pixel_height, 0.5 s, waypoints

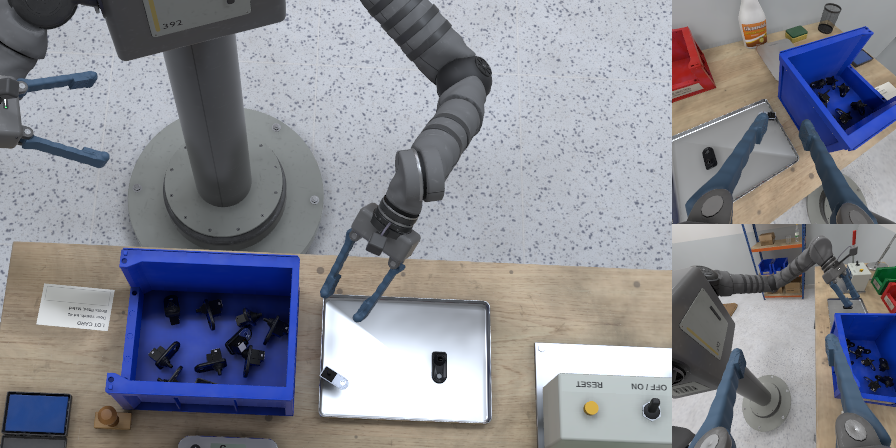R -321 1423 689, 85 49 17, 21 -2 -98, 124. L 71 1600 457, -42 68 -60, -79 4 61, 50. Camera 1782, 3 94 34, 100 -3 0

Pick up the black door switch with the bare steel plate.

R093118359500500500500 L337350109507482502500
